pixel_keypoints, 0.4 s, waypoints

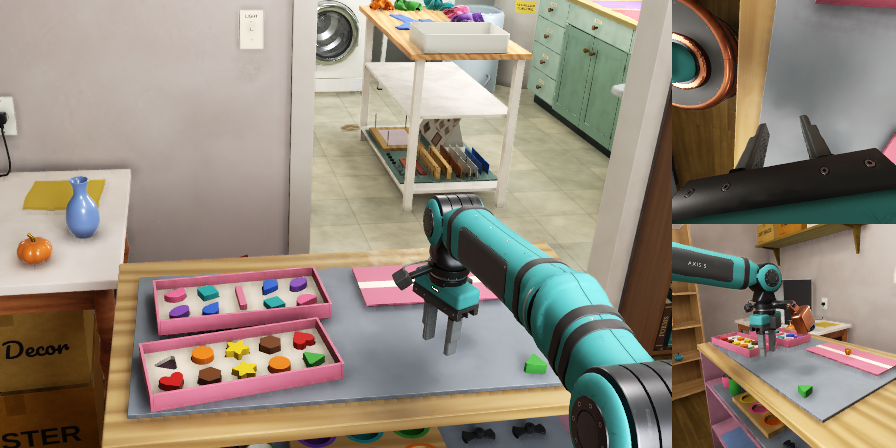R 175 196 1370, -5 90 44, -57 -39 73, 43. Base. Camera 852, 4 -90 -44

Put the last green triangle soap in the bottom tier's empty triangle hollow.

R712587526717687530684666520 B500500500
